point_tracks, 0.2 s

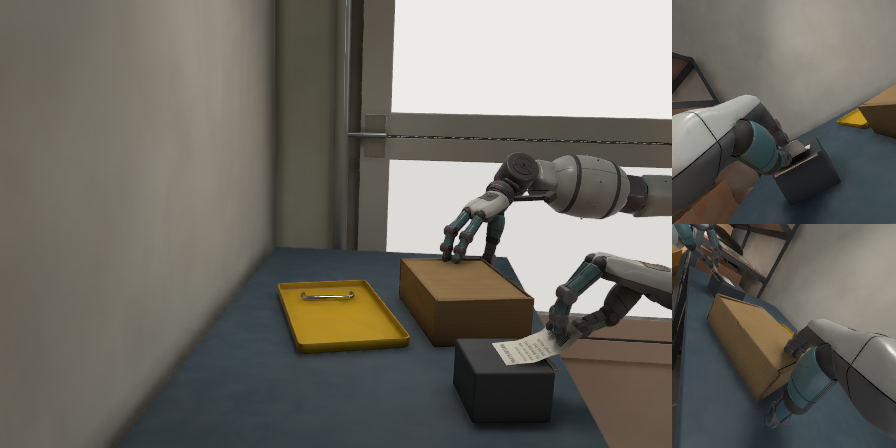R 288 78 1410, -28 96 -4, -67 -23 -71, 111, tips 21 -8 153, 30 123 154, 6 124 154. L 322 145 935, -72 69 11, 70 69 20, 0, tips 21 -49 152, 30 -64 154, 5 -65 155. Base. Camera 455, 2 -98 -22
0: (485.1, 205.9, 1.415)
1: (485.5, 265.4, 1.456)
2: (453.3, 253.8, 1.363)
3: (0.021, -0.008, 0.153)
4: (0.030, 0.123, 0.154)
5: (0.006, 0.124, 0.154)
10: (627.3, 267.6, 0.921)
11: (566.7, 329.9, 0.937)
12: (557.9, 320.6, 0.933)
13: (0.021, -0.049, 0.152)
14: (0.030, -0.064, 0.154)
15: (0.005, -0.065, 0.155)
base: (0.000, 0.000, 0.000)

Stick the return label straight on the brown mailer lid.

0: (484.3, 208.3, 1.415)
1: (484.4, 266.7, 1.453)
2: (455.3, 258.0, 1.370)
3: (0.022, -0.007, 0.153)
5: (0.006, 0.113, 0.156)
10: (641.4, 233.7, 0.915)
11: (580.1, 297.1, 0.930)
12: (571.3, 287.6, 0.926)
13: (0.023, -0.060, 0.148)
14: (0.029, -0.053, 0.150)
15: (0.006, -0.059, 0.152)
